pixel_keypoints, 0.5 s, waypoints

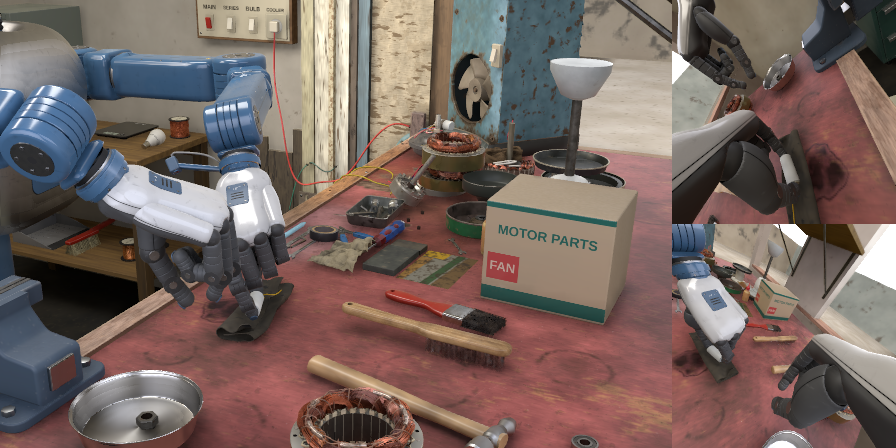R -175 85 1017, 8 87 49, 97 -17 15, 3, tips 21 49 176, 22 85 178, 9 62 106, -14 58 93, -31 55 85. L -131 114 1254, 22 90 37, -1 -38 93, 30, tips 20 -32 177, 22 -104 178, 9 -64 89, -14 -61 79, -31 -60 72. Camera 1452, 0 -94 -34

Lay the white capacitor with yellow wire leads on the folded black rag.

R347475500t500500500i500501500m500500500l500500500 L397509502418603496416619508t500497500i500503500m500501501r500500500l501500500
